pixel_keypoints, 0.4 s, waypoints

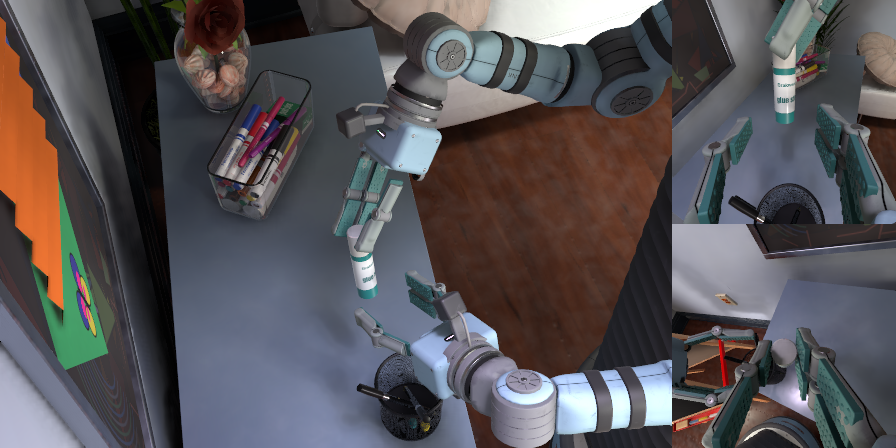R 28 7 1140, -36 87 34, -46 -48 75, 23. L 67 96 1144, -51 -37 77, 83 -43 35, 64. Camera 1894, -7 -54 -84

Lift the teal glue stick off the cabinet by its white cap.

R562369499527513507518501492 L603675519
